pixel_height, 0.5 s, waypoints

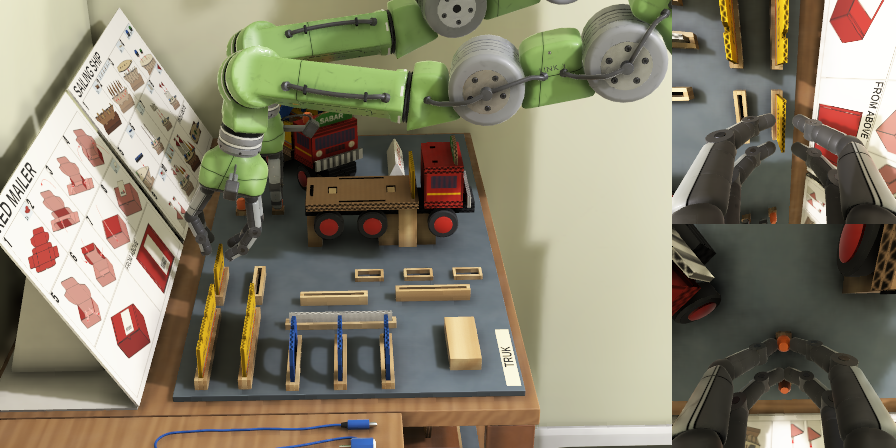R -136 797 1653, 0 100 0, 0 0 -100, 11, tips 18 -13 147, 18 13 147, -18 6 144, -18 -6 144. L -185 746 1405, -24 97 0, -97 -24 1, 18, tips 18 17 147, 18 -17 147, -18 -17 147, -18 17 147. Base. Camera 833, -1 46 89, 100 3 0

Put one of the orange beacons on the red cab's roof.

R273168091500500500489t500510496i500484494m500493497r500507497 L219242087500500500501t500499500i500500500m500500500r500500500 B500500500
